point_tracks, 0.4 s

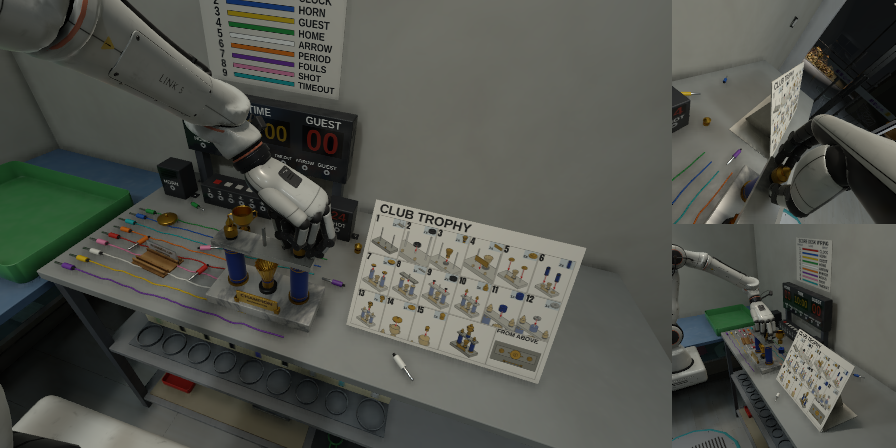R -74 42 637, -9 79 61, 97 21 -13, 32, tips 21 39 177, 34 93 179, 9 93 178, -14 57 87, -31 56 79. Base. Camera 634, 8 -78 -62
0: (300.3, 194.2, 0.564)
1: (287.1, 240.4, 0.640)
2: (311.1, 246.0, 0.634)
3: (0.021, 0.039, 0.177)
4: (0.034, 0.093, 0.179)
5: (0.009, 0.093, 0.178)
6: (-0.014, 0.057, 0.087)
7: (-0.031, 0.056, 0.079)
base: (0.000, 0.000, 0.000)

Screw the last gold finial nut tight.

0: (299.3, 194.4, 0.561)
1: (286.6, 246.3, 0.625)
2: (310.4, 240.8, 0.644)
3: (0.021, 0.040, 0.177)
4: (0.034, 0.093, 0.178)
6: (-0.014, 0.056, 0.093)
7: (-0.030, 0.056, 0.082)
